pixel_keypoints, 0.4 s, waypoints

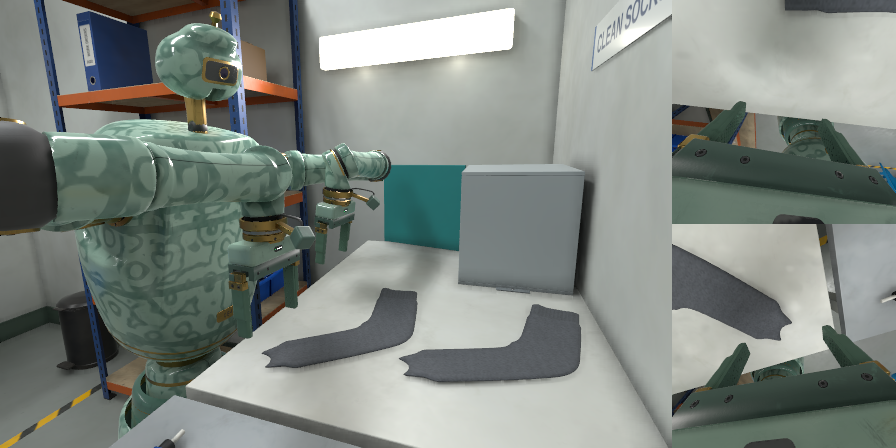R -102 138 585, 3 98 20, -48 19 -86, 102. L -9 66 897, -9 96 26, -47 19 -86, 102. Base. Camera 1137, -3 -98 -20

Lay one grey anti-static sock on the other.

R456521492483617475434654516 L527469467516557466536538455 B500500500
